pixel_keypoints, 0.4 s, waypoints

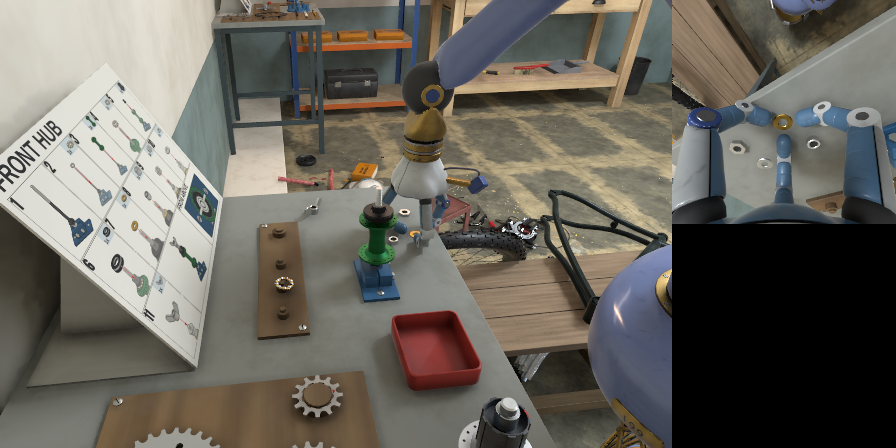R 134 21 821, 1 85 52, -81 32 -49, 29, tips 0 -23 131, 19 11 131, -19 11 131. Base. Camera 451, -1 -85 -53

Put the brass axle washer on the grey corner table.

R583417497589506499566522495t500498502i503501502m497501502 B500500500
